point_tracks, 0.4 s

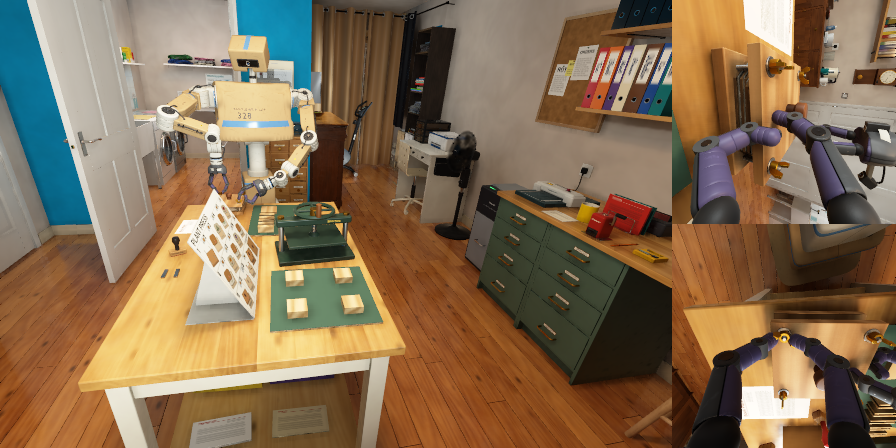R -612 -173 1706, -4 91 42, 100 1 9, 12, tips 0 -15 146, 0 14 147. L -498 -139 1667, -89 42 -16, -30 -82 -49, 0, tips 0 -7 143, 0 -11 108. Base. Camera 1464, 5 -91 -41
0: (216.2, 167.9, 1.656)
1: (215.5, 190.2, 1.705)
2: (221.9, 190.3, 1.708)
3: (0.000, -0.015, 0.146)
4: (0.000, 0.014, 0.147)
10: (259.7, 186.4, 1.686)
11: (237.2, 194.2, 1.662)
12: (238.9, 197.6, 1.672)
13: (0.000, -0.007, 0.143)
14: (0.000, -0.011, 0.108)
base: (0.000, 0.000, 0.000)

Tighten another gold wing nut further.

0: (216.2, 167.9, 1.655)
1: (215.7, 190.3, 1.702)
2: (221.7, 190.1, 1.709)
3: (0.000, -0.015, 0.145)
4: (0.000, 0.014, 0.146)
10: (261.2, 187.1, 1.692)
11: (239.0, 195.7, 1.670)
12: (240.9, 198.9, 1.680)
13: (0.000, -0.020, 0.134)
14: (0.000, -0.011, 0.109)
